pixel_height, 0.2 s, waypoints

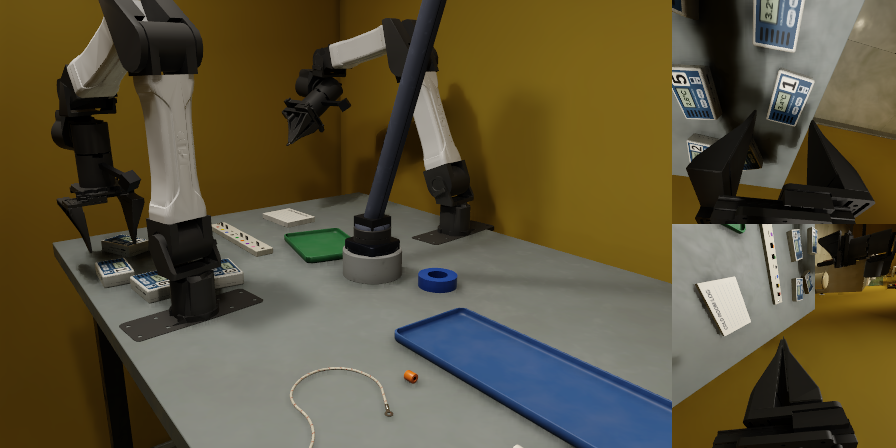R -101 168 1305, -64 59 -50, -44 -81 -39, 0. L -379 283 907, 1 100 1, -81 1 -59, 69. Camera 346, 0 27 96, 100 1 0

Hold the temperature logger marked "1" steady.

R292139178500500500499 L110245053499505500500
